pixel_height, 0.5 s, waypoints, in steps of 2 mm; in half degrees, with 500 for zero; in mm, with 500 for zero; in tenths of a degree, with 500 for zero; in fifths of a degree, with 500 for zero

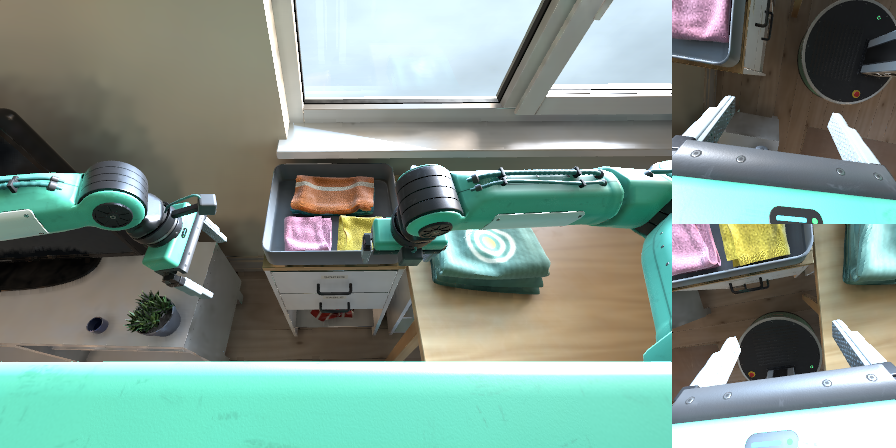R 116 482 269, 0 98 17, 100 -1 2, 107. L -236 487 253, 27 96 1, 1 1 -100, 108. Base. Head 0 54. Camera 1460, 0 81 58, 100 0 0

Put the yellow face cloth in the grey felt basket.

done
